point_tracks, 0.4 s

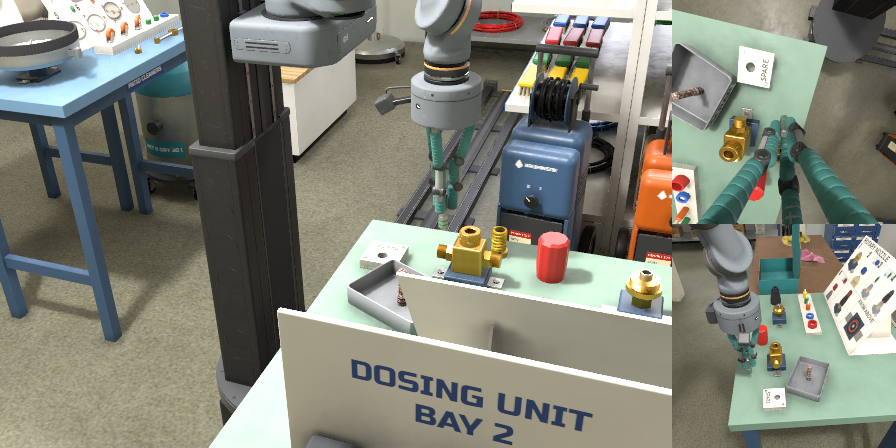R 166 -34 1194, 5 87 49, -53 -39 75, 11. Camera 654, -5 -87 -50
0: (444.3, 128.4, 1.135)
1: (449.0, 204.4, 1.182)
2: (436.5, 197.1, 1.205)

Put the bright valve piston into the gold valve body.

0: (462.8, 107.5, 1.056)
1: (464.6, 188.3, 1.108)
2: (455.1, 183.4, 1.123)
